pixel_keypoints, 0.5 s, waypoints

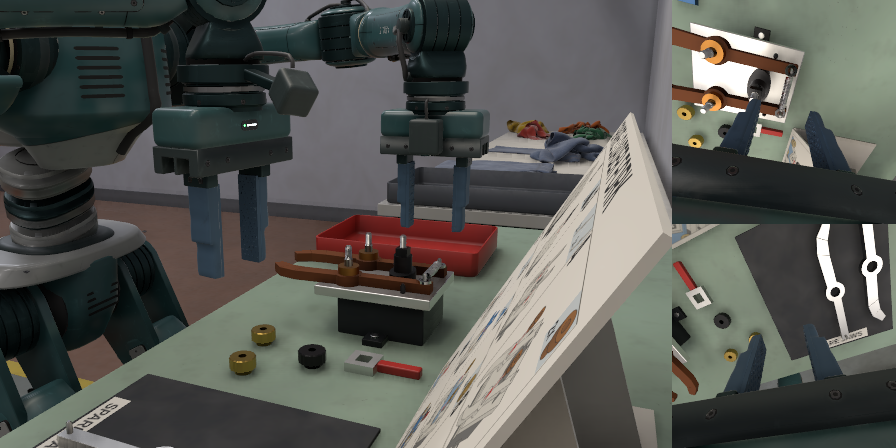R -85 25 501, 1 97 24, -54 20 -82, 41. L 110 -7 688, 1 97 24, 91 9 -40, 48. Base. Camera 294, -2 -97 -24

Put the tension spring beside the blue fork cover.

R389323500 L599353508612512517581508499 B500500500
